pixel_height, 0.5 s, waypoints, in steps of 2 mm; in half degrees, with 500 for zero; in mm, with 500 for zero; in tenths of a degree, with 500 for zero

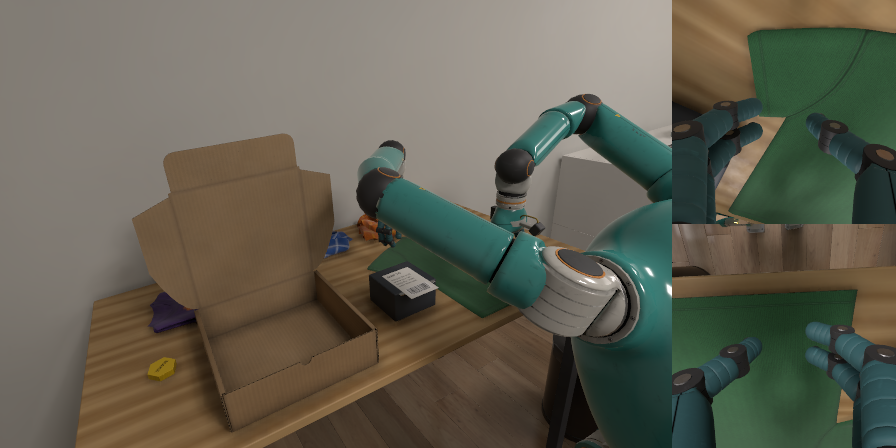R 352 466 777, 1 100 0, -88 1 -47, 36, tips 0 -27 145, 12 26 147, -12 26 147. L 121 465 963, 0 100 -1, 60 1 80, 36, tips 0 27 146, 12 -26 146, -12 -26 146. Base. Camera 1362, -3 39 92, 100 9 0

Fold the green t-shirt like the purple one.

R485292422500500501500t500500501i500500500m500500500 L383254420501490500501t500499500i500500500m500500500 B500500500
